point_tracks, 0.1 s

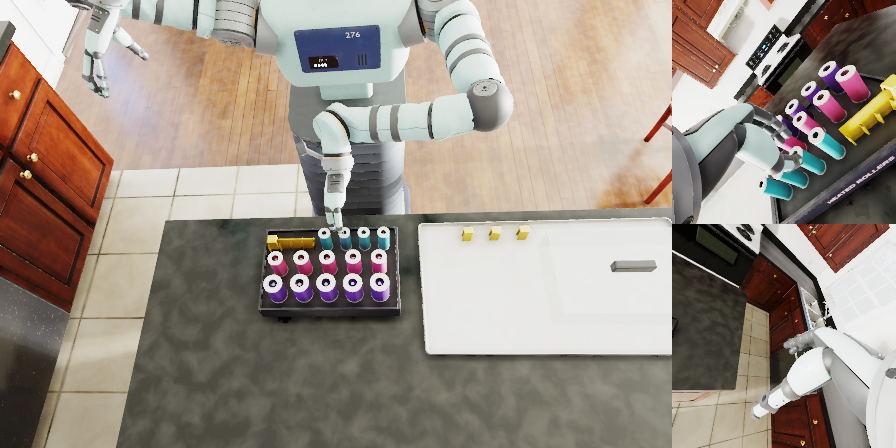R -371 -264 845, 10 47 88, -58 75 -34, 81, tips 13 -10 103, 18 89 104, 3 90 105. L 1 -8 1037, 10 63 77, 3 -77 63, 27, tips 13 -20 104, 17 -59 105, 3 -59 105. Base. Camera 1046, -10 -47 -88
0: (85.1, 14.0, 0.740)
1: (143.5, 54.3, 0.862)
2: (101.9, 91.2, 0.828)
3: (0.013, -0.010, 0.103)
4: (0.018, 0.089, 0.104)
5: (0.003, 0.090, 0.105)
10: (329.3, 180.2, 0.945)
11: (335.7, 211.2, 1.052)
12: (335.0, 227.9, 1.022)
13: (0.013, -0.020, 0.104)
14: (0.017, -0.059, 0.105)
15: (0.003, -0.059, 0.105)
base: (0.000, 0.000, 0.000)

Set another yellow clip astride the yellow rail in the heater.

0: (85.1, 14.0, 0.740)
1: (143.4, 54.3, 0.862)
2: (101.8, 91.1, 0.828)
10: (356.8, 177.5, 0.943)
11: (360.6, 209.1, 1.049)
12: (360.5, 225.7, 1.019)
13: (0.012, -0.019, 0.104)
